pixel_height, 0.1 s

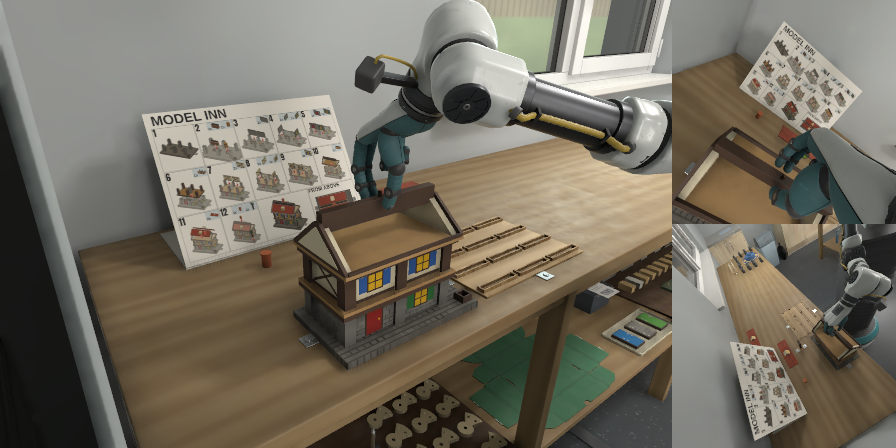R 56 211 583, -2 100 -1, -53 0 85, 24, tips 15 27 125, 24 66 125, 7 67 125, -10 40 66, -22 40 59. Base. Camera 400, -1 40 92, 100 2 0

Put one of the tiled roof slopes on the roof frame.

R379178213500500500501t500500500i500500500m500500500r500500500l501500501 B500500500
